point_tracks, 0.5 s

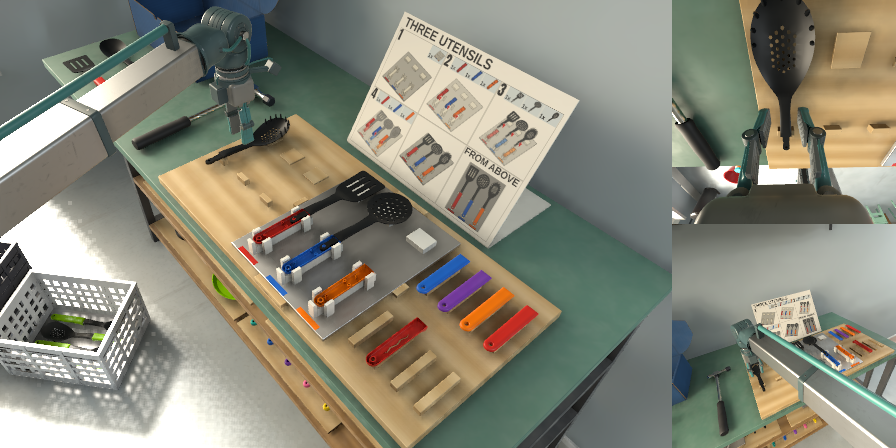R -202 -197 1184, 0 70 71, 64 55 -54, 35. Base. Camera 776, 0 -70 -71
0: (232.9, 80.6, 1.099)
1: (233.1, 124.6, 1.199)
2: (247.3, 136.5, 1.169)
base: (0.000, 0.000, 0.000)

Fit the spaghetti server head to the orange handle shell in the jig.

0: (232.6, 85.2, 1.103)
1: (233.0, 128.7, 1.203)
2: (246.7, 140.7, 1.173)
